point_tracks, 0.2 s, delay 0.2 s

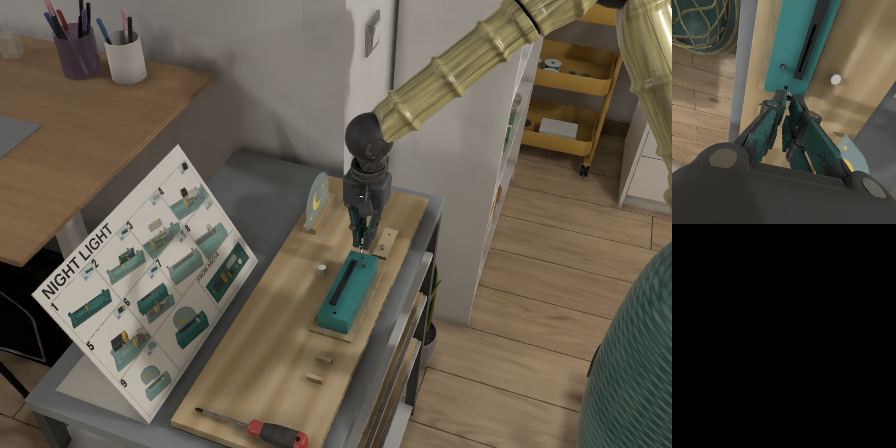R 57 21 1371, -1 75 66, -93 -24 27, 8. Camera 1026, 0 -75 -66
0: (366.1, 185.8, 1.292)
1: (370.5, 235.3, 1.367)
2: (357.3, 231.8, 1.374)

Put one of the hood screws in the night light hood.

0: (367.3, 187.5, 1.291)
1: (369.7, 236.4, 1.368)
2: (360.2, 233.9, 1.373)
